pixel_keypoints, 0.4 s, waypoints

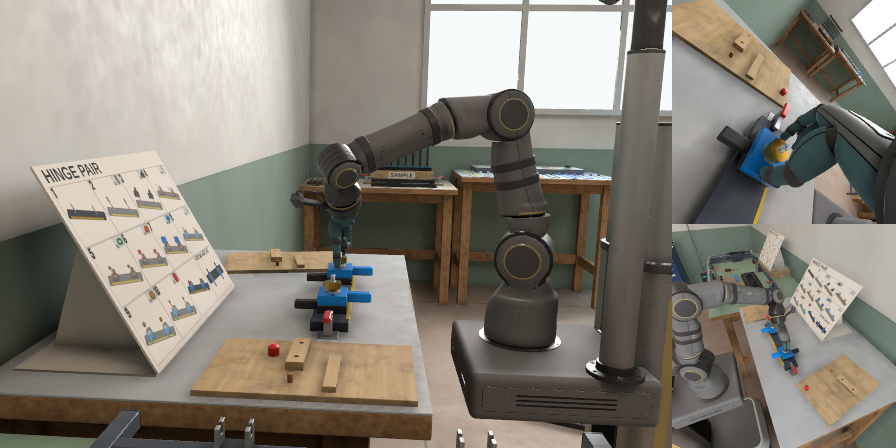R 8 67 1200, -3 98 18, 19 -17 97, 28, tips 13 12 104, 12 67 105, 5 37 62. Base. Camera 327, 2 -99 -17

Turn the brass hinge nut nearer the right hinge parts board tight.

R505458501511554500496546499t501501500i501501500m500500500 B500500500
